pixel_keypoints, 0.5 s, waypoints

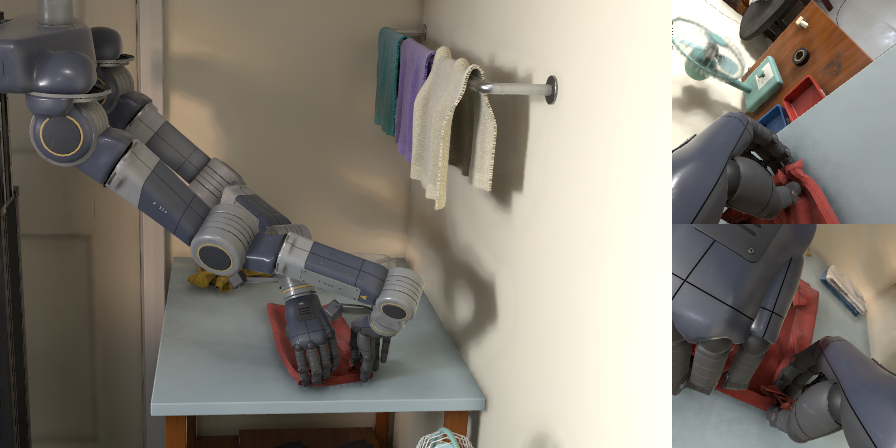R 47 262 1650, -7 93 37, -24 -38 90, 13, tips 15 31 124, 21 59 125, 4 59 125, -13 57 122, -28 61 109. L -51 266 1621, 11 91 40, -24 -37 90, 13, tips 15 -31 124, 21 -58 125, 4 -60 125, -12 -57 122, -28 -61 109. Base. Camera 740, 5 -96 -29

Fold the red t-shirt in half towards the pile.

R531629501527722504524713497t499510500i500494501m500492501r500491500l501489500 L463636501469720498471728505t501491500i500510500m500510500r500509500l500510500 B499500500
